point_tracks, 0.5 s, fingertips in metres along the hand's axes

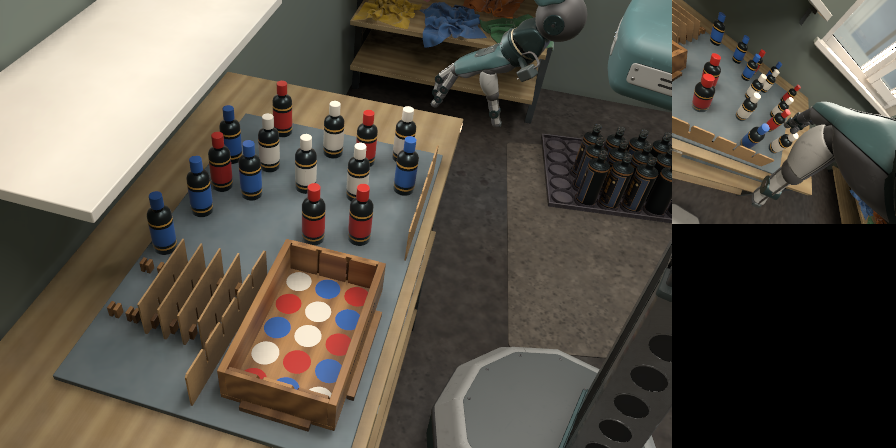R 236 -206 1190, -4 73 68, -85 -39 37, 96, tips 15 -12 123, 21 106 124, 4 106 125. Base. Camera 1690, 4 -73 -69
0: (477.9, 48.8, 1.108)
1: (495.2, 119.8, 1.169)
2: (436.4, 98.9, 1.211)
3 thumb: (0.015, -0.012, 0.123)
4 index: (0.021, 0.106, 0.124)
5 middle: (0.004, 0.106, 0.125)
base: (0.000, 0.000, 0.000)

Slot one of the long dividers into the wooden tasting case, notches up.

0: (470.3, 62.5, 1.109)
1: (482.1, 130.2, 1.175)
2: (433.9, 113.9, 1.206)
3 thumb: (0.015, 0.005, 0.125)
4 index: (0.021, 0.089, 0.126)
5 middle: (0.004, 0.091, 0.125)
